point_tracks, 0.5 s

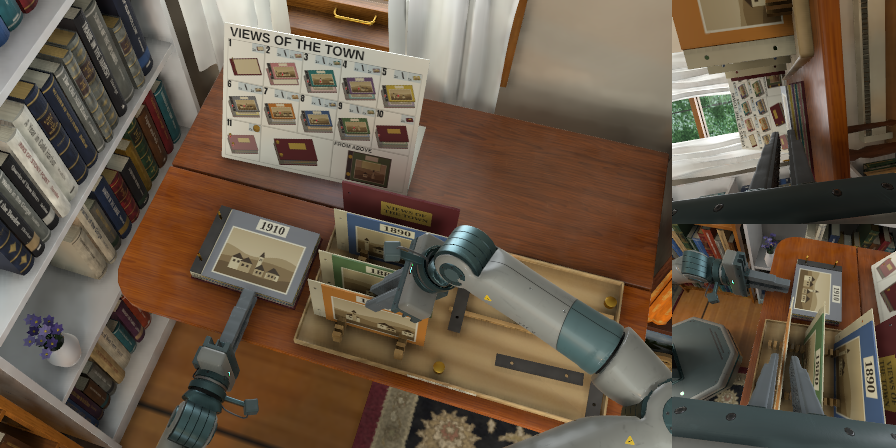R 70 127 1233, -44 31 85, 30 -83 46, 19. L -169 144 1379, 31 -80 52, 2 55 84, 12. Base. Camera 1305, -4 -49 -87
0: (412.7, 279.7, 1.131)
1: (372.7, 306.7, 1.224)
2: (379.0, 286.8, 1.242)
10: (222.8, 353.4, 1.317)
11: (248.4, 301.6, 1.392)
12: (246.3, 293.9, 1.365)
base: (0.000, 0.000, 0.000)

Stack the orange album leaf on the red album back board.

0: (412.1, 285.7, 1.150)
1: (372.7, 311.7, 1.242)
2: (378.9, 291.9, 1.260)
10: (222.7, 353.3, 1.317)
11: (248.3, 301.6, 1.393)
12: (246.2, 293.8, 1.366)
